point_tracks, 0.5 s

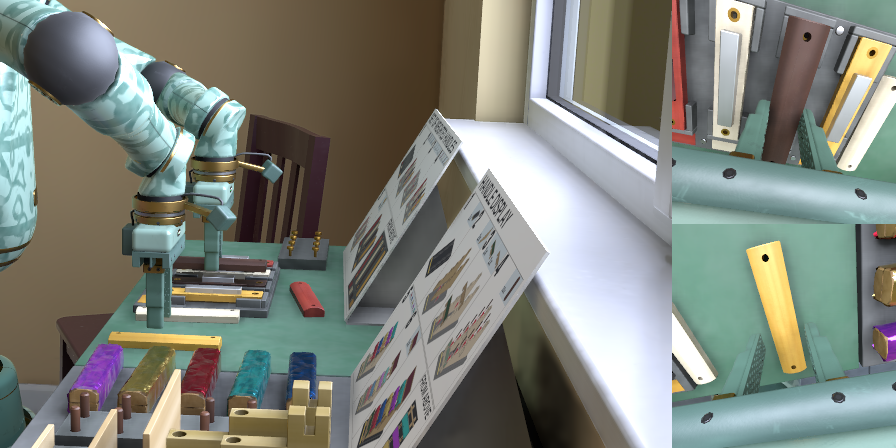R -226 114 1433, -4 98 21, -4 20 -98, 40. L -182 52 1661, -4 98 21, -1 21 -98, 29. Camera 460, 4 -98 -21
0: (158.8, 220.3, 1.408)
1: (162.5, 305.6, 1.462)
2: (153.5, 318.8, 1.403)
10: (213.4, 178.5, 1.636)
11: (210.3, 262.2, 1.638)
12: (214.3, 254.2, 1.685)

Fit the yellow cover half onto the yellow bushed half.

0: (159.0, 219.9, 1.409)
1: (162.7, 305.3, 1.463)
2: (153.7, 318.4, 1.404)
10: (213.1, 180.5, 1.633)
11: (211.2, 261.9, 1.648)
12: (212.9, 258.7, 1.668)
